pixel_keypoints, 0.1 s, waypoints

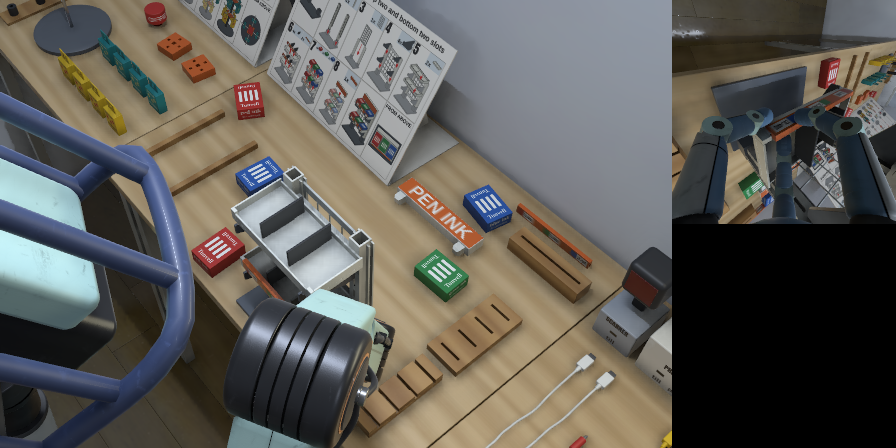R -53 161 1240, -33 3 94, -3 -100 3, 27, tips 0 -22 147, 18 11 146, -18 11 147. Base. Camera 2062, -1 -62 -79

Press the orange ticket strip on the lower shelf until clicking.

R489666500465676500464634500t500501500i500500500m500500500 B500500500
